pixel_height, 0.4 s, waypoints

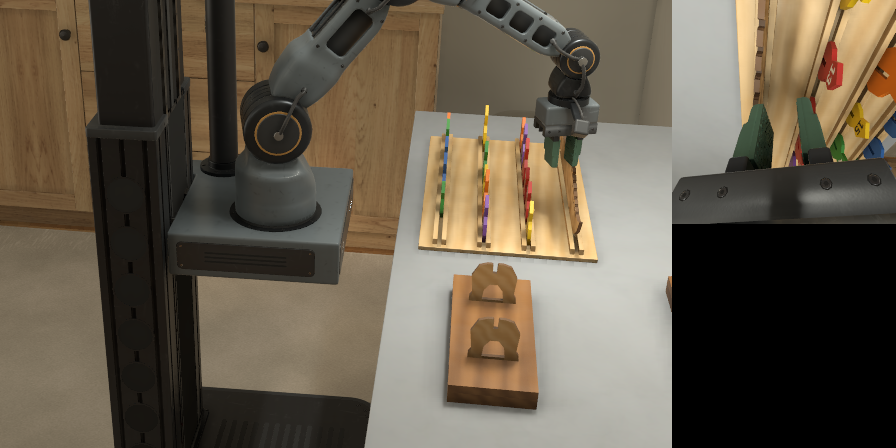R 410 763 1755, 0 100 0, -98 0 -21, 26. Base. Camera 888, 1 46 89, 100 -2 0

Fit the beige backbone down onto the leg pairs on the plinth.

R574138123500538500500
